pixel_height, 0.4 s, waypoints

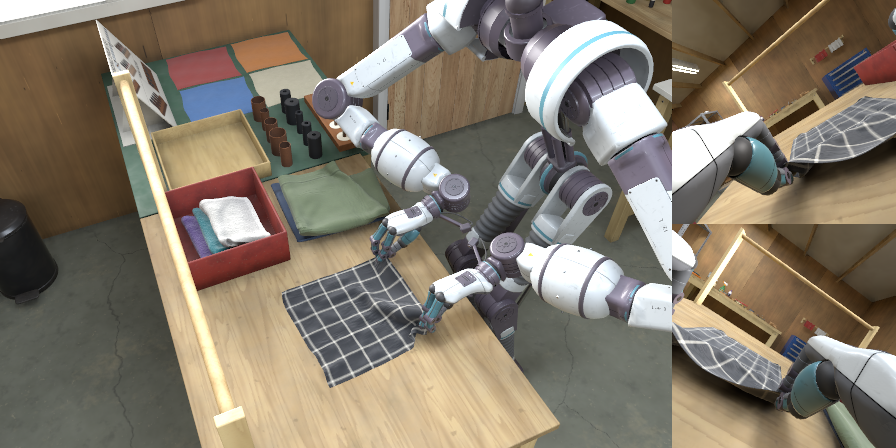R 72 1178 1060, -52 83 -22, -76 -56 -32, 0, tips 21 48 154, 27 62 155, 6 57 153. L 170 1179 842, -47 83 -30, 70 55 45, 0, tips 22 -49 154, 25 -65 155, 6 -53 151. Base. Camera 1221, -3 71 71, 100 4 0

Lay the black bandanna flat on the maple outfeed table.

R381254042t504530488i502481492m501494497 L431321041499495501500t502472488i504521491m500501499 B500500500
